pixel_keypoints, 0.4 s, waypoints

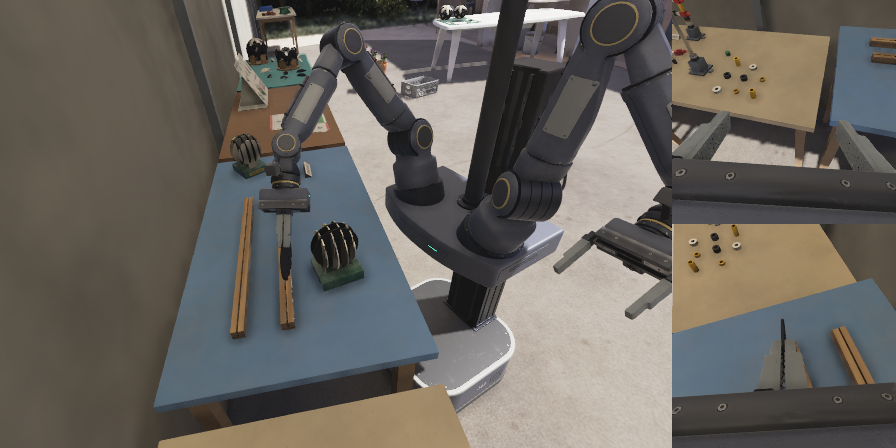R -118 41 756, -1 98 -18, -100 1 9, 2. L 426 103 551, -76 65 2, -36 -44 82, 110. Base. Camera 694, -7 -79 -61

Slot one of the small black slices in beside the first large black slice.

R487424488470497483464494489 L812521500 B500501501
